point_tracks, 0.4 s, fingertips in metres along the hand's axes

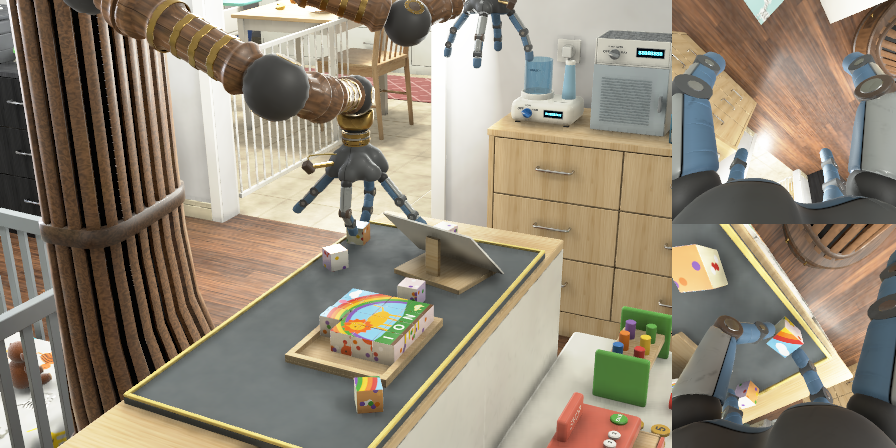R 49 -2 2005, 4 93 37, 40 -35 84, 42, tips 0 -31 179, 146 0 158, 0 31 179, -143 0 160. L 404 -453 2465, 4 93 37, -39 36 -85, 195, tips 0 110 179, 110 0 179, 0 -110 179, -110 0 179. Base. Camera 801, -4 -93 -37
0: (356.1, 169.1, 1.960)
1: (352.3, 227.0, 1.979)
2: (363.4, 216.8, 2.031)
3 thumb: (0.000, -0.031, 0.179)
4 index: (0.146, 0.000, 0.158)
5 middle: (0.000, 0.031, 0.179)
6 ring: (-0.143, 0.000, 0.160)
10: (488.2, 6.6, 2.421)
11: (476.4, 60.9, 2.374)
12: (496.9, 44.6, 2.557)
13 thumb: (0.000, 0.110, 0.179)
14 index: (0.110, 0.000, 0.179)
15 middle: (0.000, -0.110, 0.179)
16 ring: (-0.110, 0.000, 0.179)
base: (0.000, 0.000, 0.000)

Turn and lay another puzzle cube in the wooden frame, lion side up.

0: (355.8, 169.8, 1.960)
1: (353.9, 226.0, 1.987)
2: (361.4, 219.1, 2.023)
3 thumb: (0.000, -0.027, 0.177)
4 index: (0.141, 0.000, 0.162)
5 middle: (0.000, 0.024, 0.177)
6 ring: (-0.140, 0.000, 0.163)
10: (488.1, 6.5, 2.420)
11: (476.4, 60.8, 2.374)
12: (496.8, 44.5, 2.557)
